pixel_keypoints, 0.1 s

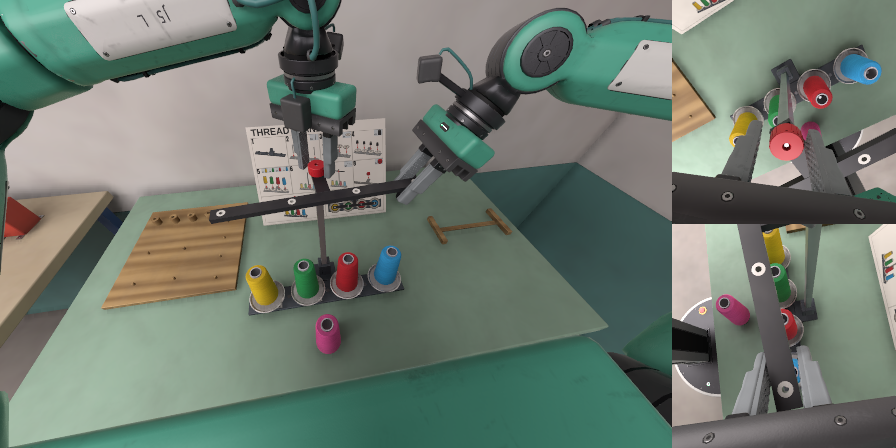R 111 -57 374, -51 63 58, -17 -74 66, 24. L -33 -98 373, 0 66 75, 87 37 -32, 40. Base. Camera 1319, 0 -67 -74

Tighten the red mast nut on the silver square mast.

R625353499 L474289496497413515462409478
